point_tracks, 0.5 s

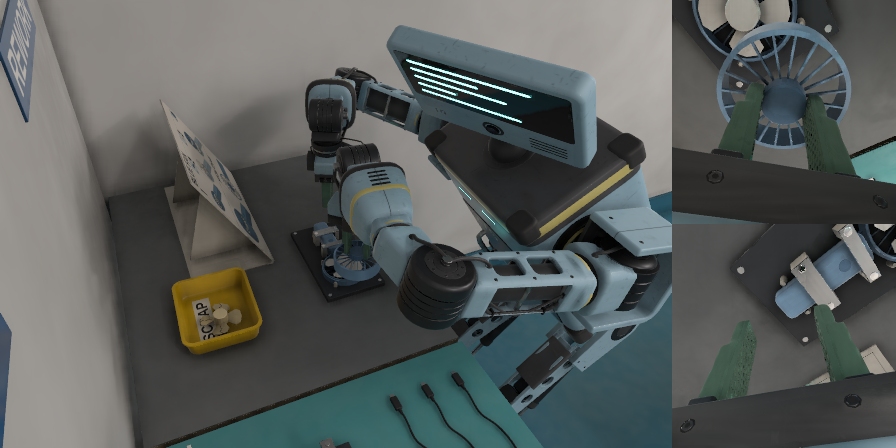R -19 -67 1261, 1 79 61, -7 61 -79, 46. L 45 54 1107, 2 79 61, 92 22 -31, 31. Base. Camera 1648, 0 -79 -62
0: (326.0, 150.4, 1.187)
1: (328.0, 186.9, 1.287)
2: (325.8, 202.8, 1.235)
10: (356.9, 201.8, 1.034)
11: (368.1, 251.8, 1.099)
12: (345.0, 245.9, 1.116)
base: (0.000, 0.000, 0.000)

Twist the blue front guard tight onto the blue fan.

0: (316.2, 129.4, 1.257)
1: (318.9, 165.7, 1.356)
2: (316.4, 179.8, 1.304)
10: (343.4, 194.6, 1.092)
11: (348.2, 239.9, 1.164)
12: (339.1, 239.4, 1.166)
